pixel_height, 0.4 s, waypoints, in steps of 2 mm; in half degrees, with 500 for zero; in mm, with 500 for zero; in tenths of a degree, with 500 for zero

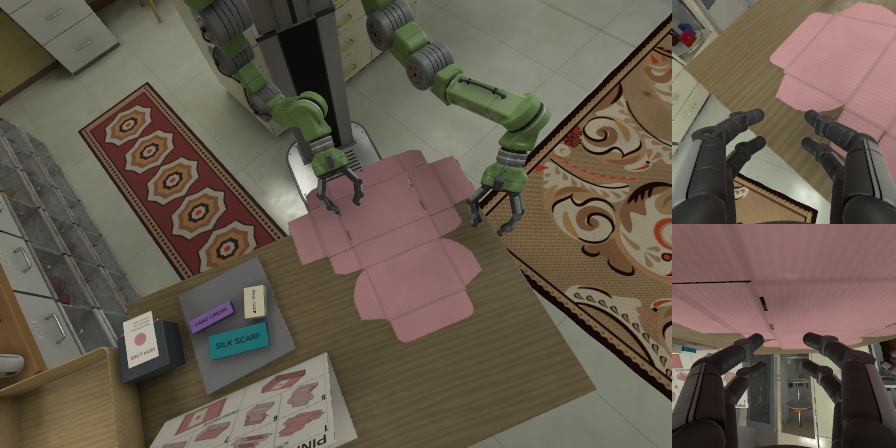R -86 829 392, 29 59 -76, 93 0 36, 43, tips 19 -30 147, 18 29 147, -18 30 147, -18 -29 147. L 267 819 312, -20 70 -68, -84 23 48, 44, tips 18 30 147, 18 -30 147, -18 -30 147, -18 30 147. Base. Camera 1771, -12 92 37, 99 13 0

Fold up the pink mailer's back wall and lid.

R353192470499500499505t500498500i500503500m500503500r500496500 L491228477514453558504t500502500i500498500m500498500r500501500 B500500500
